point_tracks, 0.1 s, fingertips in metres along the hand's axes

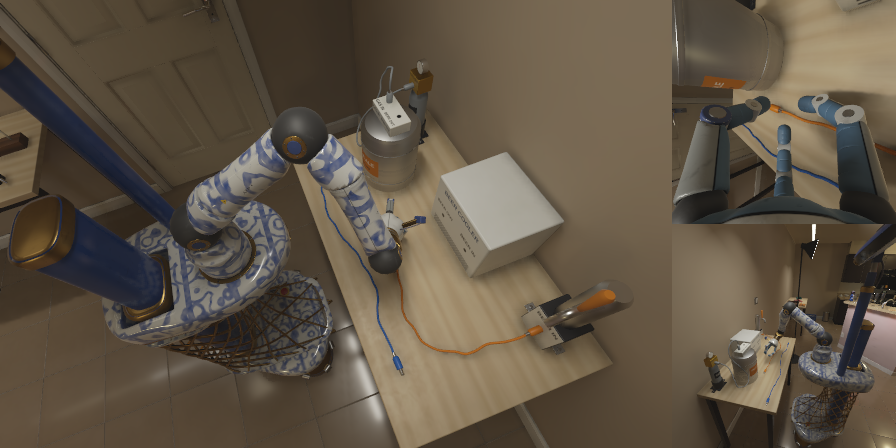R 152 -27 959, 17 -40 90, -7 91 42, 37, tips 0 -26 146, 23 13 146, -23 14 147. Base. Camera 1760, -11 -48 -87
0: (386.0, 231.4, 0.851)
1: (388.6, 204.6, 0.947)
2: (386.0, 222.7, 0.971)
3 thumb: (0.000, -0.026, 0.146)
4 index: (0.023, 0.013, 0.146)
5 middle: (-0.023, 0.014, 0.147)
base: (0.000, 0.000, 0.000)

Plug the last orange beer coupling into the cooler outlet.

0: (378.6, 217.2, 0.884)
1: (372.2, 195.2, 0.987)
2: (374.1, 213.2, 1.007)
3 thumb: (0.000, -0.027, 0.147)
4 index: (0.023, 0.014, 0.147)
5 middle: (-0.023, 0.013, 0.147)
